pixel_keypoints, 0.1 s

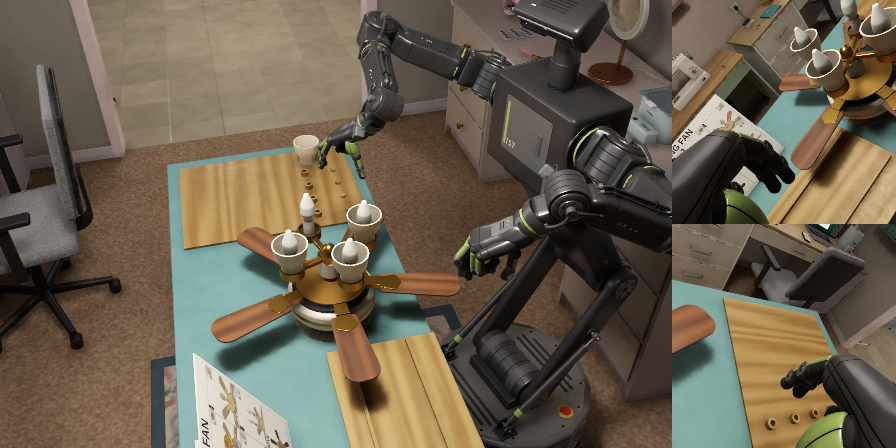R 15 -138 1687, 1 79 62, -88 -29 37, 95, tips 15 -8 124, 24 102 125, 7 102 125, -10 41 65, -22 39 59. L 273 87 1232, 3 77 63, 99 8 -15, 48, tips 15 -15 124, 24 -78 125, 6 -79 126, -9 -40 66, -22 -39 60. Base. Camera 1220, -4 -78 -63

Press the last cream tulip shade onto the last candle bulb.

R499346530517418527483398530t500500500i500500500m500500500r500500501l501500500 L656494500669573500628568500t500501500i500500500m500499500r500500500l500500499 B500500500
